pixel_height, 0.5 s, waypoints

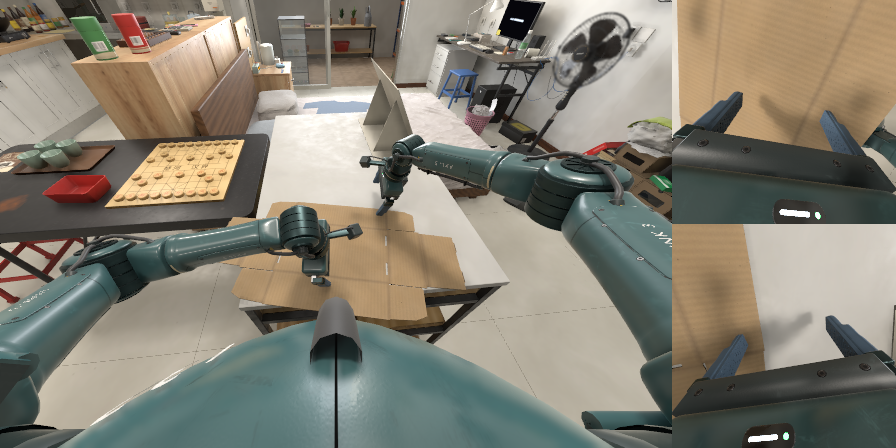R 136 471 548, -17 94 31, -1 -32 95, 110. L -24 469 309, 17 93 33, 0 34 -94, 109. Base. Head 0 48. Camera 506, 0 74 67, 100 0 0

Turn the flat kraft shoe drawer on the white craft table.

R375195033501501501501 L327260036500500499501 B500500500
